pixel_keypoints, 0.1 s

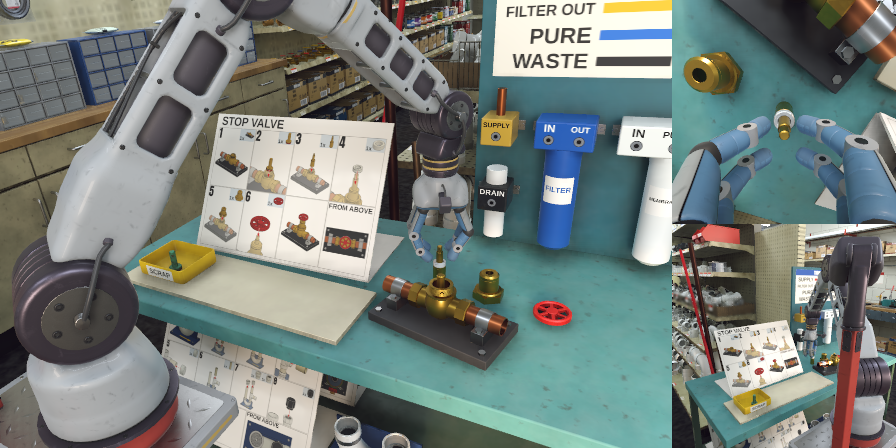R 187 45 924, 7 90 44, -100 4 8, 24, tips 18 -20 147, 18 20 146, -18 20 146, -18 -20 147. Camera 514, -7 -90 -43

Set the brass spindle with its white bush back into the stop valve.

R602445500610535501592536500t500506500i500495500m500497500r500504500
